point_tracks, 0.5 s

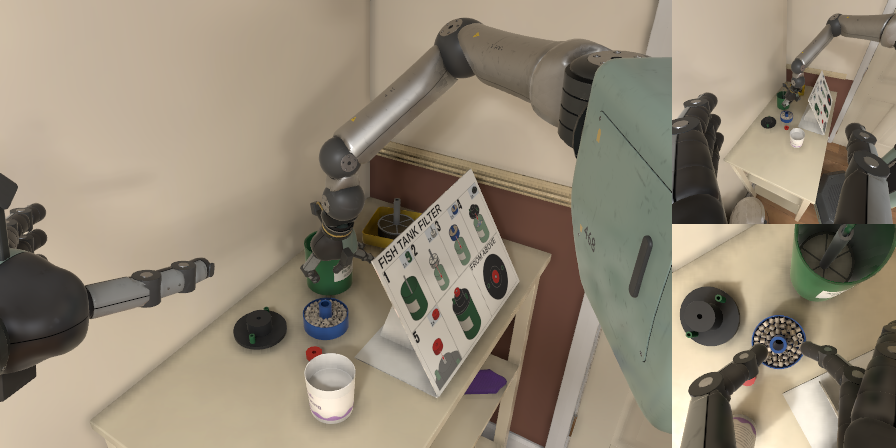R -19 101 1234, -14 62 77, 85 -32 42, 34, tips 0 -26 145, 23 99 133, 0 25 146, -23 103 129. L -185 26 483, 21 -27 94, 97 16 -17, 126, tips 0 76 145, 23 -74 147, 0 -74 147, -23 -74 147. Base. Camera 1713, -3 -84 -54
0: (333.7, 236.6, 1.142)
1: (314.8, 275.8, 1.223)
2: (336.7, 266.6, 1.245)
3: (0.000, -0.026, 0.145)
4: (0.023, 0.099, 0.133)
5: (0.000, 0.025, 0.146)
6: (-0.023, 0.103, 0.129)
10: (0.7, 316.6, 0.370)
11: (192.0, 270.5, 0.471)
12: (30.3, 240.3, 0.495)
13: (0.000, 0.076, 0.145)
14: (0.023, -0.074, 0.147)
15: (0.000, -0.074, 0.147)
16: (-0.023, -0.074, 0.147)
base: (0.000, 0.000, 0.000)

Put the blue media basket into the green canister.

0: (334.1, 252.7, 1.147)
1: (315.6, 293.8, 1.223)
2: (337.1, 283.9, 1.247)
3: (0.000, -0.027, 0.145)
4: (0.023, 0.102, 0.129)
10: (0.4, 316.4, 0.371)
11: (191.6, 270.4, 0.471)
12: (30.0, 240.1, 0.496)
